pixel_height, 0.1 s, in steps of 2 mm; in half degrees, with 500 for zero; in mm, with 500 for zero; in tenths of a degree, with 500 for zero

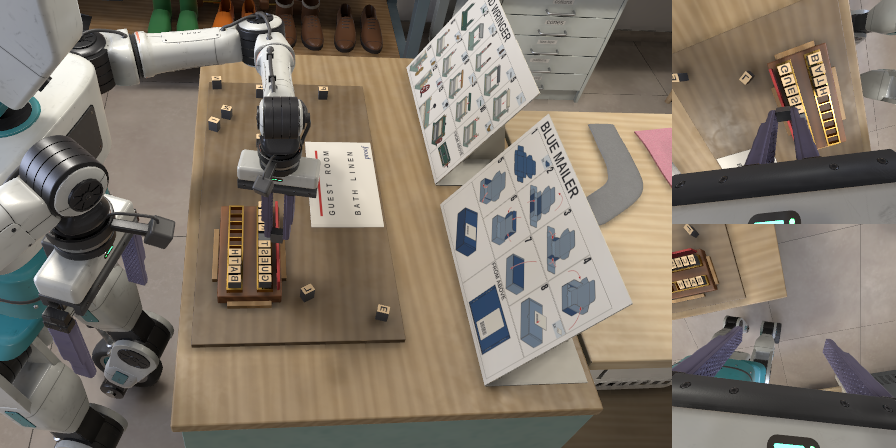R -211 715 420, 0 100 0, -25 0 -97, 128. L -17 892 724, 1 100 -2, -100 1 10, 21. Base. Camera 1893, 8 76 64, 100 -10 0

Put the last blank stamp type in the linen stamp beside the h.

R111318589500500500500 L249227496501488502496 B500500500
